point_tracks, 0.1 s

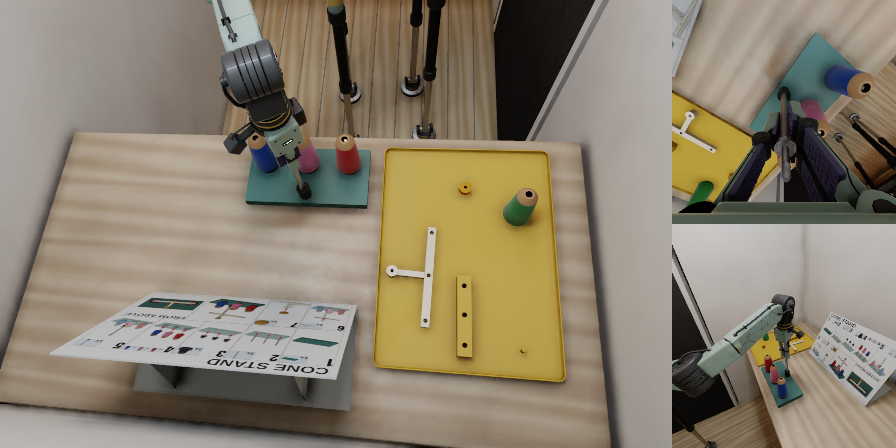R -82 -116 870, 12 35 93, -51 -78 36, 9. Base. Camera 938, -11 -36 -93
0: (274.1, 122.0, 0.759)
1: (293.5, 164.3, 0.865)
2: (285.8, 152.4, 0.875)
base: (0.000, 0.000, 0.000)

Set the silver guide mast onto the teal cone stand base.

0: (274.6, 122.4, 0.762)
1: (292.6, 162.6, 0.870)
2: (287.3, 154.5, 0.877)
